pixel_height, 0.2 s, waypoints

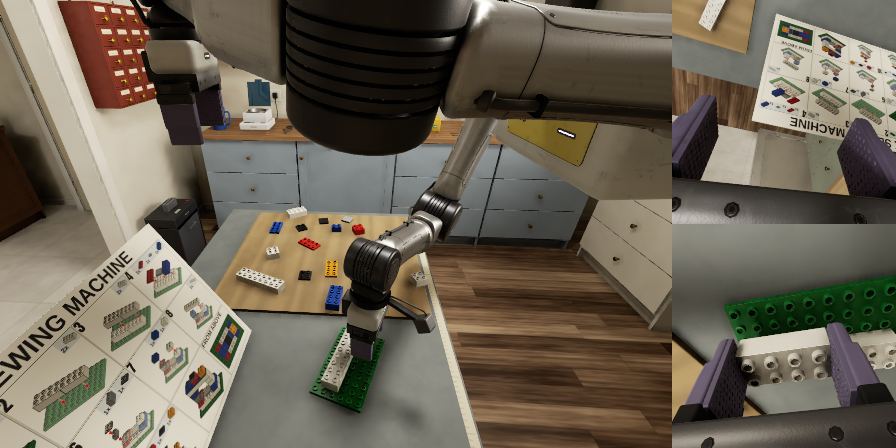R 59 493 423, 0 100 0, -38 0 -93, 63. L -191 107 461, 0 100 0, 3 0 -100, 94. Base. Camera 549, 0 50 87, 100 0 0

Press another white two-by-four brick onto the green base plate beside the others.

R366339047500500500490 L199124442 B500500500
